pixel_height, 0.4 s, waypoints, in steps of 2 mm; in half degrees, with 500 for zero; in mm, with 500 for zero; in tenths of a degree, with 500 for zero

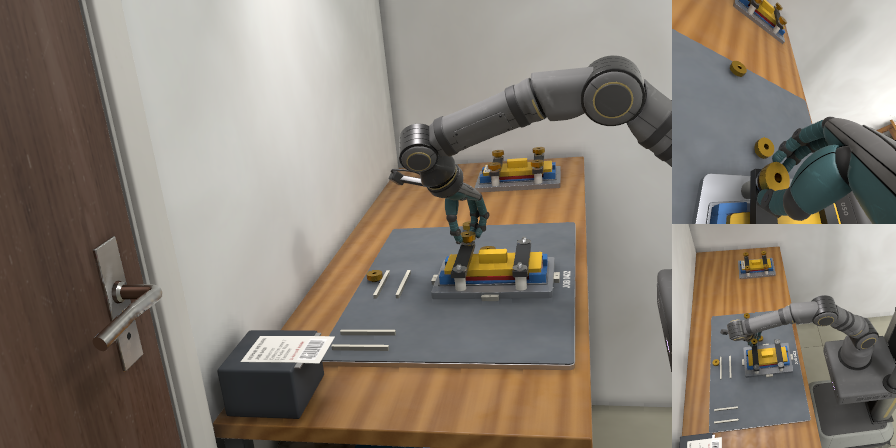R 171 502 1368, 0 100 0, 80 0 60, 28, tips 13 18 104, 20 60 105, 6 59 106. Base. Camera 1338, -4 31 95, 99 14 0

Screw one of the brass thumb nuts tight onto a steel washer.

R466233418500387500506t500496500i500503500m500505500 B500500500
